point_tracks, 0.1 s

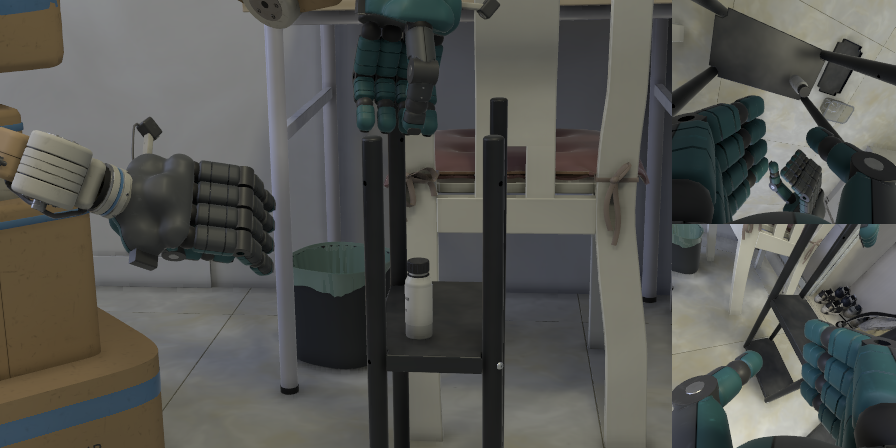R -121 20 1406, 73 30 61, 68 -31 -66, 49, tips 0 -40 180, 43 34 183, 14 34 183, -14 34 183, -43 34 183. L 88 -141 1440, -6 100 6, 21 8 -97, 49, tips 0 41 180, 43 -33 183, 14 -33 183, -14 -33 183, -43 -33 183. Camera 862, -3 -97 -25
0: (159.5, 209.7, 1.332)
1: (221.5, 247.4, 1.429)
2: (255.8, 230.7, 1.383)
3: (0.000, -0.040, 0.180)
4: (0.043, 0.034, 0.183)
5: (0.014, 0.034, 0.183)
6: (-0.014, 0.034, 0.183)
7: (-0.043, 0.034, 0.183)
10: (410.2, 19.2, 1.432)
11: (411.2, 112.6, 1.407)
12: (396.7, 113.7, 1.473)
13: (0.000, 0.041, 0.180)
14: (0.043, -0.033, 0.183)
15: (0.014, -0.033, 0.183)
16: (-0.014, -0.033, 0.183)
17: (-0.043, -0.033, 0.183)

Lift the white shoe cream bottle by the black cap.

0: (160.7, 219.3, 1.346)
1: (231.2, 245.9, 1.437)
2: (258.4, 235.1, 1.390)
3: (0.000, -0.038, 0.180)
4: (0.043, 0.035, 0.183)
5: (0.014, 0.035, 0.183)
6: (-0.014, 0.035, 0.183)
7: (-0.043, 0.035, 0.183)
10: (420.2, 51.9, 1.413)
11: (423.1, 148.7, 1.395)
12: (401.6, 145.1, 1.458)
13: (0.000, 0.040, 0.180)
14: (0.043, -0.034, 0.183)
15: (0.014, -0.034, 0.183)
16: (-0.014, -0.034, 0.183)
17: (-0.043, -0.034, 0.183)
